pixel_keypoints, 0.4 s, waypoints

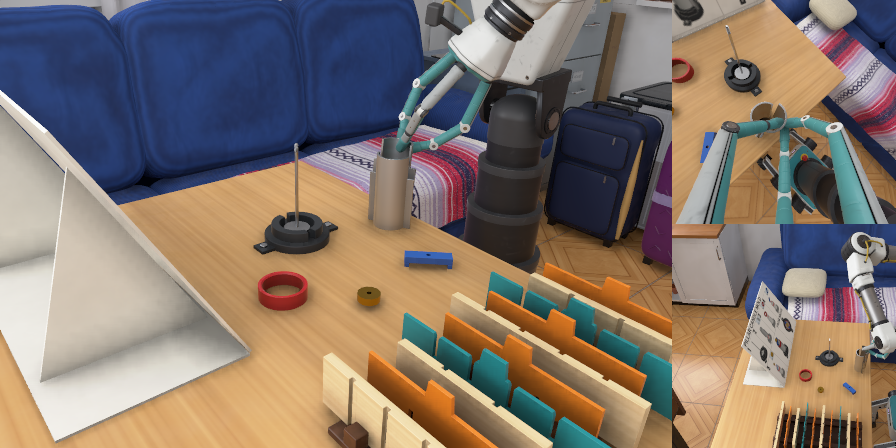R 100 -117 863, -54 66 52, 48 -26 83, 0, tips 0 -6 200, 5 4 199, -5 4 199. Camera 391, 2 -90 -44

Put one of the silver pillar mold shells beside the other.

R620292505565389507569386502t500509497i497493498m501493498
